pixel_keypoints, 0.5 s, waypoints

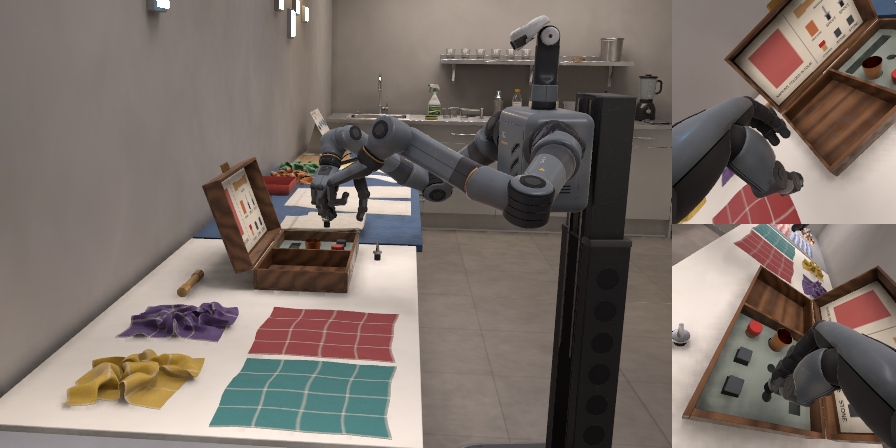R -24 -33 2237, -1 98 20, -34 19 -92, 0, tips 18 37 123, 24 49 124, 6 53 124, -13 42 58. L 23 -24 1819, -1 97 23, 96 7 -28, 49, tips 17 -14 124, 27 -80 125, 6 -80 124, -13 -40 66. Base. Camera 1415, 1 -98 -21

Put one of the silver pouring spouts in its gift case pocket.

R483441501483501501481503501t500504498i500498499m500496498r500500500 L509408500524485499494482500t500500500i500500500m500500500r500500500 B500500500
